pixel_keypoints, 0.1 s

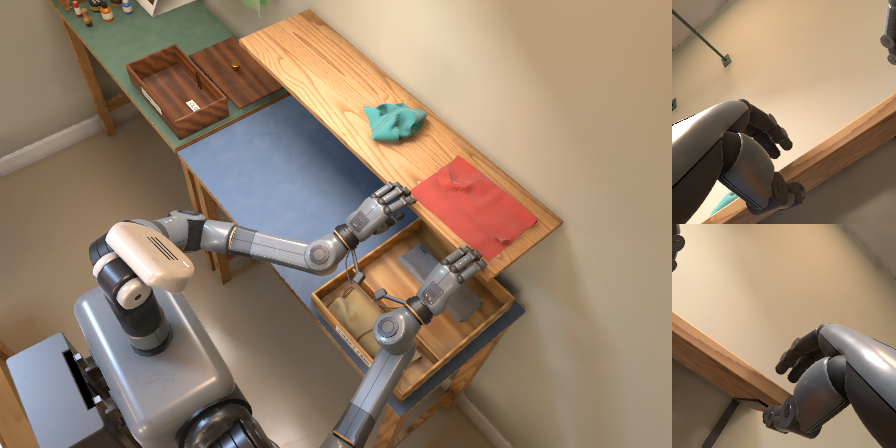R 279 85 1252, 74 -30 60, 27 -68 -68, 40, tips 17 18 124, 26 75 125, 6 75 124, -15 75 121. L 155 -38 1329, 77 -28 58, -27 67 69, 40, tips 17 -18 123, 26 -75 125, 6 -75 125, -15 -75 121. Base. Camera 2259, 5 -57 -82

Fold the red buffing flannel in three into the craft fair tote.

R595585503624569504638540501t500500500i500500500m500500500r500500500 L531492503565483501573459504t500500500i500500500m500500500r500500500 B500500500
